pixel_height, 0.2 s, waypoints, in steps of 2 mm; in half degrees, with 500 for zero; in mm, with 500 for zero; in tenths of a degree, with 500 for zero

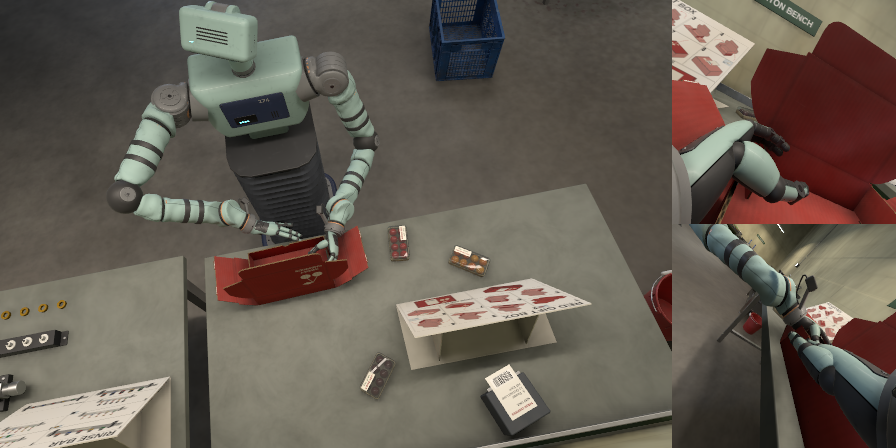R -301 1280 573, 26 96 -8, 92 -27 -27, 23, tips 46 87 63, 23 121 81, 6 126 87. L -181 1228 459, -78 19 -60, -58 14 80, 46, tips 13 -11 105, 18 -68 105, 4 -72 106. Base. Camera 2096, -8 90 43, 100 9 0

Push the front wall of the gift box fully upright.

R280238408501501500502t500500500i500500500m494503497 L313265427496501499499t500500500i500501500m494503500 B500500500
